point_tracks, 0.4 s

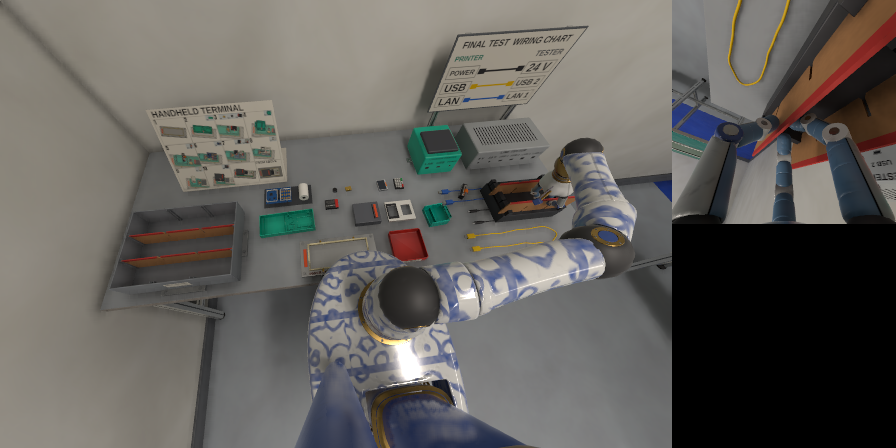R 726 -88 798, 42 36 83, -11 -89 45, 15, tips 0 -15 147, 13 8 147, -14 8 147. Base. Head -7 63. Camera 786, 0 -45 -89
0: (560.1, 179.2, 0.698)
1: (549.5, 201.7, 0.790)
2: (544.2, 193.2, 0.805)
3: (0.000, -0.015, 0.147)
4: (0.013, 0.008, 0.147)
5: (-0.014, 0.008, 0.147)
base: (0.000, 0.000, 0.000)
head: (-0.127, 1.099)

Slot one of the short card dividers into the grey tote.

0: (560.1, 179.1, 0.698)
1: (548.4, 199.9, 0.793)
2: (545.3, 194.9, 0.802)
3: (0.000, -0.012, 0.146)
4: (0.004, 0.003, 0.147)
5: (-0.006, 0.004, 0.147)
head: (-0.126, 1.098)
